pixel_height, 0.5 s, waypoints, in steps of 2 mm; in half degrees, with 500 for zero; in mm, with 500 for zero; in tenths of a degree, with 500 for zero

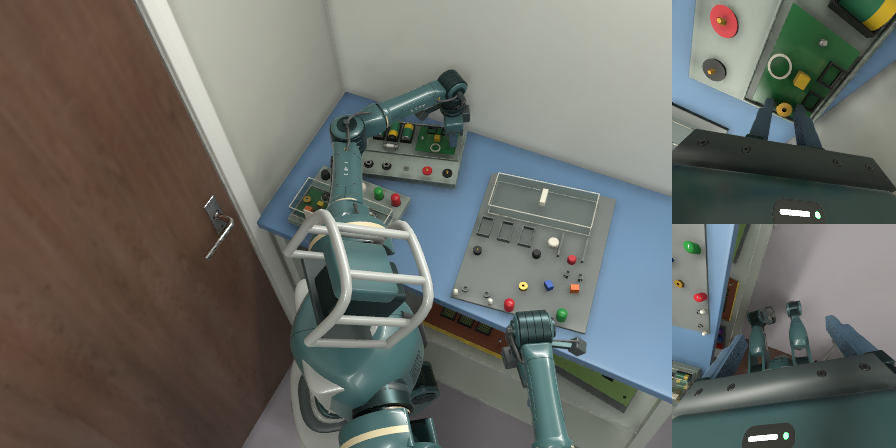R 165 1374 503, 0 100 0, 15 0 -99, 110. L 89 1570 1255, 0 100 -1, -1 1 100, 29. Base. Camera 2477, -13 84 53, 99 15 0

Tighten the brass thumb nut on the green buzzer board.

R523371552 L452137454500504500485 B500500500
